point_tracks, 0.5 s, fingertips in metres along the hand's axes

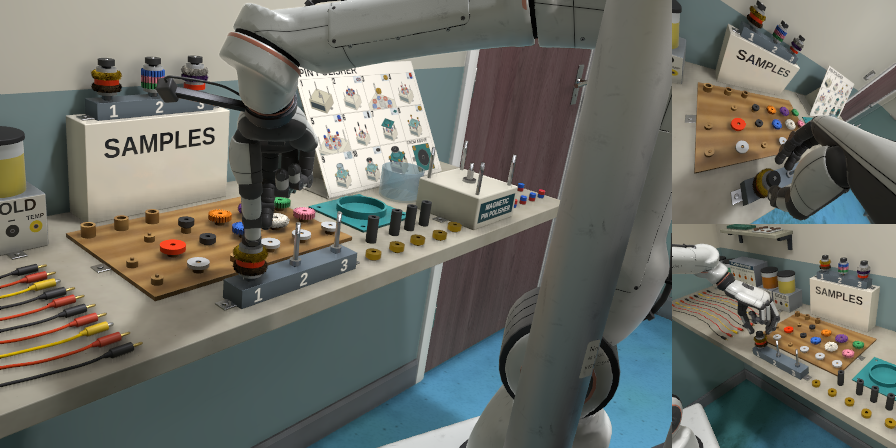R -113 -2 952, -7 93 37, 0 -37 93, 38, tips 21 37 177, 34 95 178, 9 96 178, -14 57 94, -30 55 84. Base. Camera 463, 10 -93 -36
0: (256.5, 138.4, 0.907)
1: (252.2, 229.2, 0.925)
2: (256.6, 214.1, 0.978)
3 thumb: (0.021, 0.037, 0.177)
4 index: (0.034, 0.095, 0.178)
5 middle: (0.009, 0.096, 0.178)
6 ring: (-0.014, 0.057, 0.094)
7 little: (-0.030, 0.055, 0.084)
base: (0.000, 0.000, 0.000)

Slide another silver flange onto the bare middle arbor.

0: (212.5, 140.9, 0.952)
1: (204.0, 227.2, 0.968)
2: (215.6, 213.8, 1.021)
3 thumb: (0.022, 0.037, 0.177)
